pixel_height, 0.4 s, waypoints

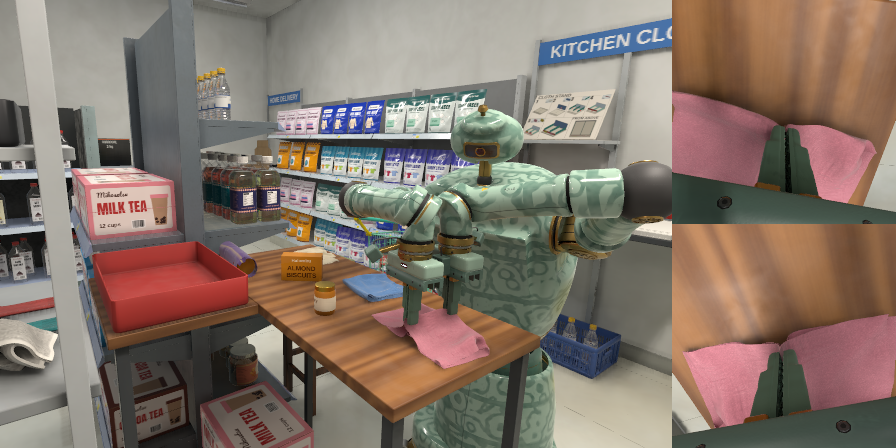R 149 328 727, -1 100 0, -49 0 87, 2. L 238 328 775, 0 100 0, 47 0 -88, 2. Base. Camera 374, 0 20 98, 100 -2 0

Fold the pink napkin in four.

R410314048500501499498 L449305048500499500499 B500500500
